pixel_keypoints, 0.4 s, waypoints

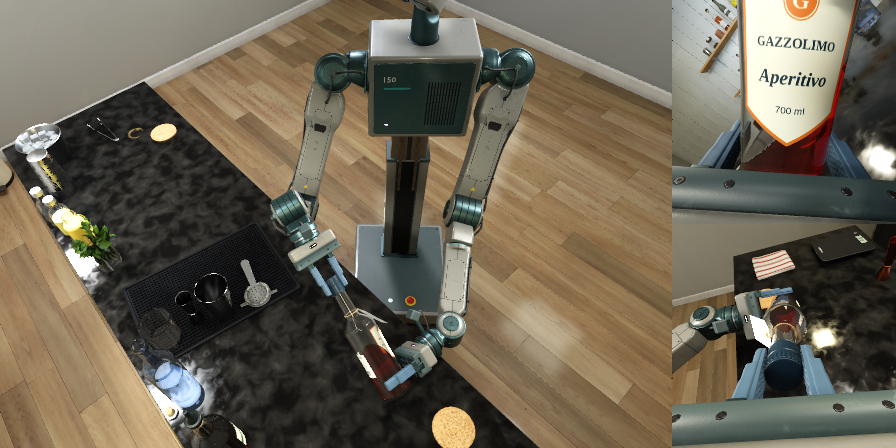R -2 143 1059, 51 86 3, -84 50 -23, 34. L 111 364 1062, -81 49 -32, -28 14 95, 76. Camera 1168, -6 -61 -79

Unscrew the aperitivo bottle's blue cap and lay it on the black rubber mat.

R472523500502586497494594504 L585686499540726495553736504
